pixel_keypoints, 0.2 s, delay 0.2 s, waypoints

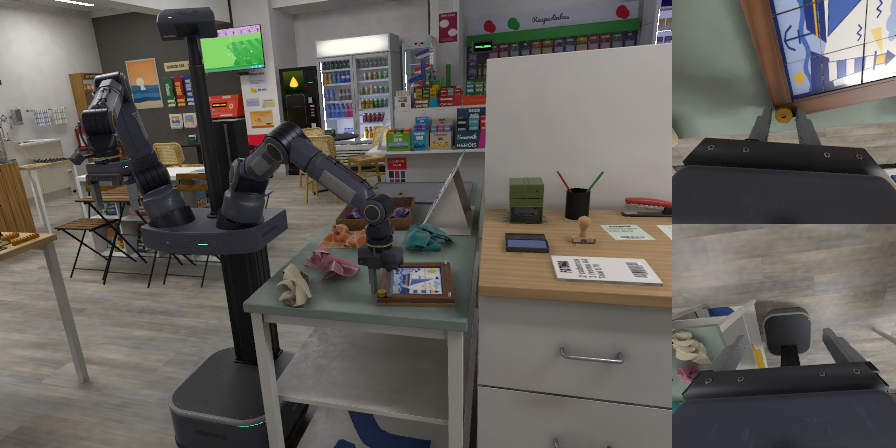R -597 -50 1274, 7 95 29, -95 -2 32, 110. L 123 176 1247, 7 95 29, 87 8 -48, 34. Base. Camera 576, -8 -96 -28

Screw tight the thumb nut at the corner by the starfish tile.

R272406500301472500263471500 L543534500550598504538595496 B500500500
